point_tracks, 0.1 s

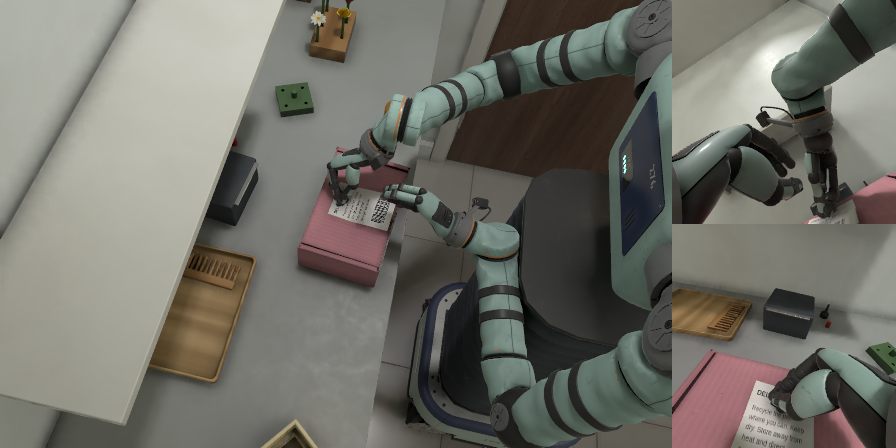R 9 -44 1043, -9 87 48, -84 -32 43, 0, tips 13 38 103, 18 39 105, 4 34 100. L 97 -49 989, -83 -21 51, 40 42 81, 12, tips 13 -27 104, 18 -52 105, 3 -52 105. Base. Camera 982, 5 -47 -88
0: (346.5, 138.0, 0.986)
1: (344.6, 200.9, 1.039)
2: (335.5, 197.6, 1.048)
3: (0.013, 0.038, 0.103)
4: (0.018, 0.039, 0.105)
5: (0.004, 0.034, 0.100)
10: (454.1, 208.8, 0.927)
11: (392.8, 199.4, 1.002)
12: (387.1, 191.0, 0.976)
13: (0.013, -0.027, 0.104)
14: (0.018, -0.052, 0.105)
15: (0.003, -0.052, 0.105)
base: (0.000, 0.000, 0.000)

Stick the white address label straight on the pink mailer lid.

0: (345.9, 140.7, 0.992)
1: (344.2, 202.9, 1.046)
2: (335.2, 199.6, 1.054)
3: (0.019, 0.072, 0.077)
4: (0.015, 0.015, 0.088)
5: (0.004, 0.029, 0.098)
10: (453.1, 208.2, 0.928)
11: (392.0, 199.0, 1.003)
12: (386.1, 190.4, 0.977)
